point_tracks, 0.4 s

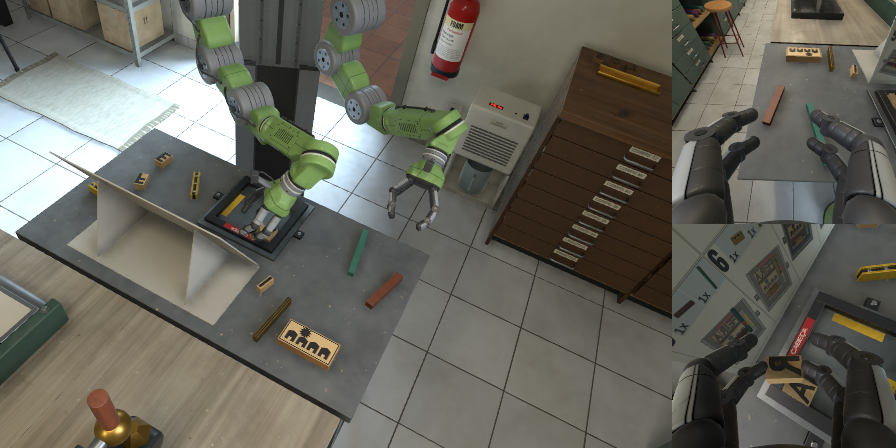R -208 -2 1215, -68 55 48, -6 -70 71, 58, tips 18 -37 146, 18 37 146, -18 27 146, -18 -27 146. L 172 -14 1221, -43 90 -7, -89 -41 20, 58, tips 18 37 147, 18 -37 147, -18 -37 146, -18 36 147. Base. Camera 1007, 14 -66 -74
0: (280.4, 193.6, 1.157)
1: (248.7, 233.6, 1.187)
2: (250.6, 211.4, 1.242)
3: (0.018, -0.037, 0.146)
4: (0.018, 0.037, 0.146)
5: (-0.018, 0.027, 0.146)
6: (-0.018, -0.027, 0.146)
10: (425.5, 173.6, 1.229)
11: (390.7, 211.0, 1.229)
12: (419.8, 223.9, 1.214)
13: (0.018, 0.037, 0.147)
14: (0.018, -0.037, 0.147)
15: (-0.018, -0.037, 0.146)
16: (-0.018, 0.036, 0.147)
base: (0.000, 0.000, 0.000)

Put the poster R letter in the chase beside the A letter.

0: (297.4, 186.1, 1.201)
1: (259.8, 222.8, 1.195)
2: (253.9, 201.5, 1.247)
3: (0.018, -0.036, 0.146)
4: (0.018, 0.037, 0.147)
5: (-0.018, 0.008, 0.140)
6: (-0.018, -0.007, 0.140)
10: (425.5, 173.5, 1.229)
11: (390.5, 210.9, 1.229)
12: (419.8, 223.9, 1.213)
16: (-0.018, 0.037, 0.147)
